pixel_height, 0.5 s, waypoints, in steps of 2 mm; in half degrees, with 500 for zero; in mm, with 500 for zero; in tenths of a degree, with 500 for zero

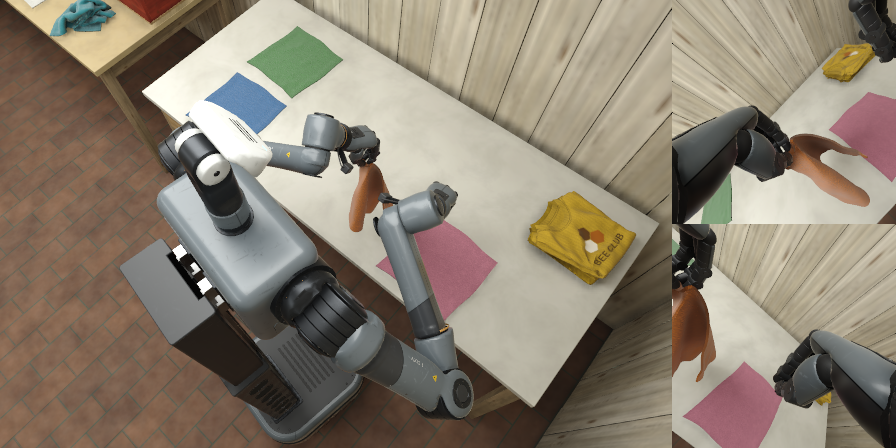R 177 1054 542, 0 100 1, 58 -1 82, 0, tips 15 38 122, 24 48 124, 6 50 124, -13 51 121. L 23 1058 692, -1 100 0, -81 -1 -59, 0, tips 18 -44 121, 25 -60 125, 6 -60 125, -13 -53 121. Base. Camera 2230, -4 90 44, 100 4 0

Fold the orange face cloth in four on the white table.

R429212588500500500500t501502499i500503500m500500500r500500500 L362161586500500500499t504472484i498522490m500512494r500499500 B501500585
